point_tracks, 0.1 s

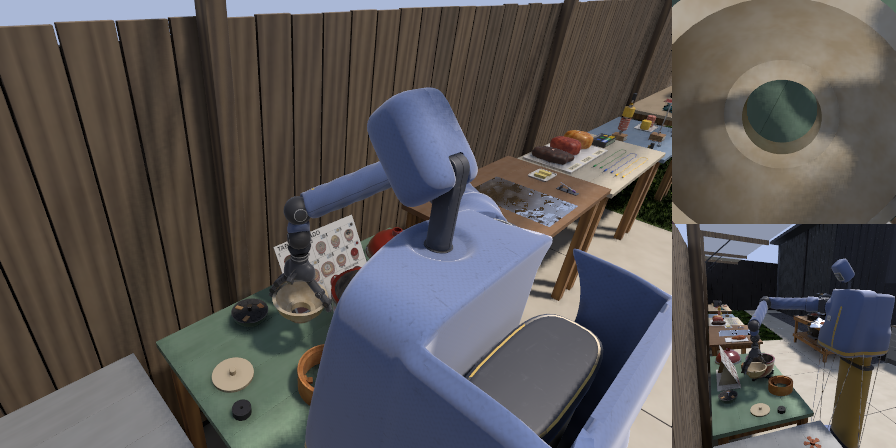R -126 270 1521, -3 86 51, -91 -23 33, 152, tips 0 -110 164, 15 106 168, -15 107 168. Base. Camera 1211, 3 -86 -51
0: (298.8, 272.2, 1.460)
1: (321.3, 306.5, 1.492)
2: (278.1, 292.5, 1.550)
3: (0.000, -0.110, 0.164)
4: (0.015, 0.106, 0.168)
5: (-0.015, 0.107, 0.168)
base: (0.000, 0.000, 0.000)

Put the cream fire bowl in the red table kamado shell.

0: (298.6, 270.5, 1.455)
1: (321.2, 305.0, 1.487)
2: (277.9, 291.0, 1.545)
3: (0.000, -0.085, 0.177)
4: (0.015, 0.087, 0.177)
5: (-0.015, 0.086, 0.178)
